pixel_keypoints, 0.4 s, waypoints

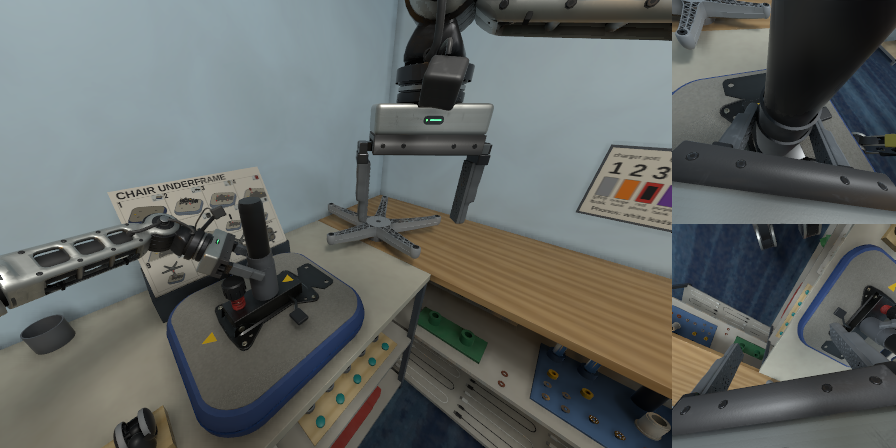R 94 -16 285, 0 89 46, -100 -1 3, 110. L -185 101 540, 80 40 45, 26 45 -86, 64. Base. Head 2 27. Camera 547, 0 -89 -46

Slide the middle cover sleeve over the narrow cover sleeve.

R590321501 L365531488416578480418542499 B500500500
